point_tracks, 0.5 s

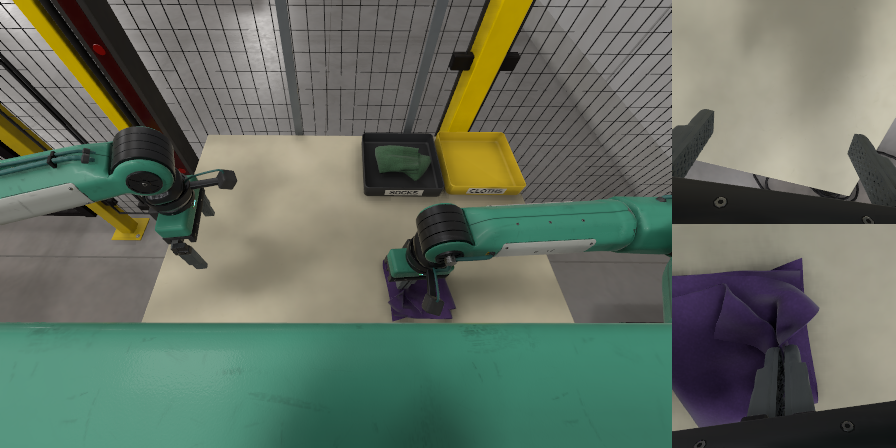R 143 125 602, -9 53 84, -99 4 -13, 3. L -263 24 563, -1 53 85, 11 85 -52, 110. Base. Head 0 58. Camera 1439, 0 -52 -85
0: (421.7, 257.4, 0.501)
1: (407.2, 281.1, 0.603)
2: (396.9, 281.8, 0.600)
10: (174.5, 199.2, 0.461)
11: (198.5, 265.3, 0.529)
12: (207.3, 208.6, 0.597)
base: (0.000, 0.000, 0.000)
head: (0.001, 1.021)

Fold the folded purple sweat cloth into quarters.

0: (414.4, 261.1, 0.514)
1: (404.5, 283.5, 0.618)
2: (388.3, 284.6, 0.613)
10: (174.8, 199.2, 0.461)
11: (198.7, 265.3, 0.529)
12: (207.5, 208.5, 0.597)
